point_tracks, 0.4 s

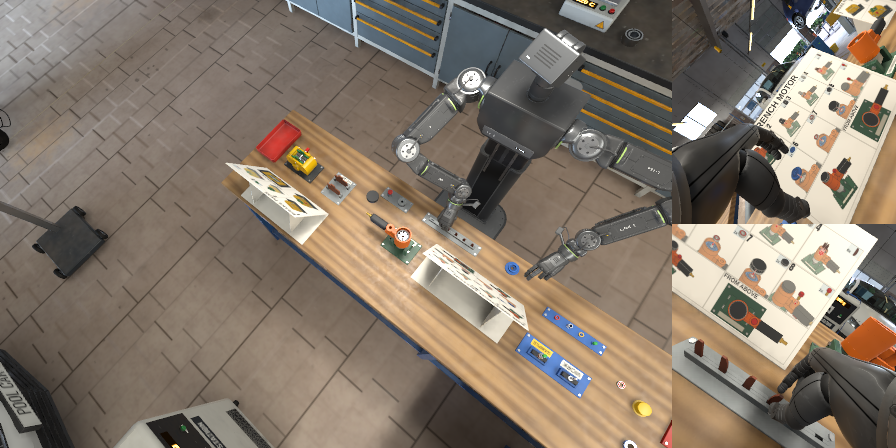R 493 15 1548, 25 45 86, -64 74 -20, 6, tips 12 26 104, 13 53 105, 6 37 62, -8 34 55, -18 33 50. L 716 176 1277, -11 59 80, 88 -33 35, 58, tips 12 -4 105, 20 -74 106, 5 -75 106, -8 -34 56, -18 -33 50. Base. Camera 1548, -12 -35 -93
0: (448.5, 213.5, 1.445)
1: (449.6, 224.2, 1.550)
2: (446.1, 228.7, 1.545)
3: (0.012, 0.026, 0.104)
4: (0.013, 0.053, 0.105)
5: (0.006, 0.037, 0.062)
6: (-0.008, 0.034, 0.055)
7: (-0.018, 0.033, 0.050)
10: (553.9, 254.7, 1.180)
11: (541.1, 267.8, 1.290)
12: (526.4, 275.9, 1.263)
13: (0.012, -0.004, 0.105)
14: (0.020, -0.074, 0.106)
15: (0.005, -0.075, 0.106)
16: (-0.008, -0.034, 0.056)
17: (-0.018, -0.033, 0.050)
base: (0.000, 0.000, 0.000)

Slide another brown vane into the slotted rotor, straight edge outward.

0: (448.4, 214.0, 1.445)
1: (448.9, 225.0, 1.550)
2: (446.2, 228.4, 1.546)
3: (0.012, 0.030, 0.104)
4: (0.014, 0.047, 0.105)
5: (0.005, 0.037, 0.062)
6: (-0.009, 0.034, 0.054)
10: (553.9, 254.7, 1.180)
11: (541.1, 267.9, 1.290)
12: (526.3, 276.0, 1.263)
16: (-0.008, -0.034, 0.055)
